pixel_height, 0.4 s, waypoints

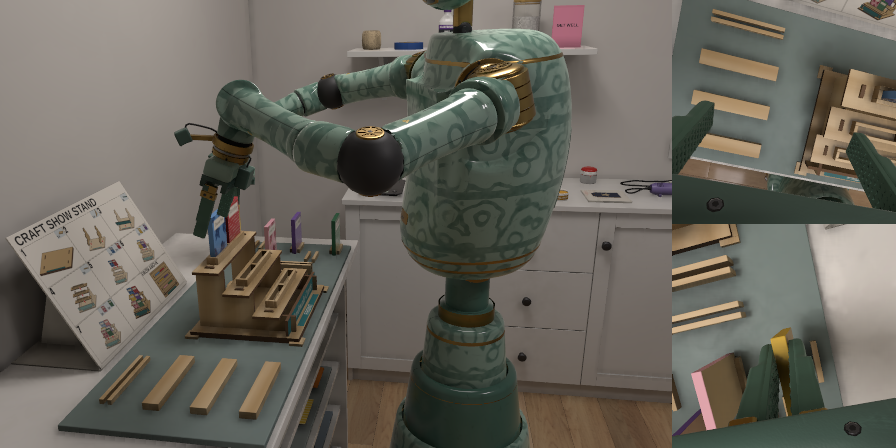R -287 483 1599, -6 95 -31, -98 0 18, 10. L -225 337 1070, -33 94 5, 16 0 99, 108. Base. Camera 636, -1 31 95, 100 2 0

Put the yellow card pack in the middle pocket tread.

R253199215500499500490 L212218299 B500500500
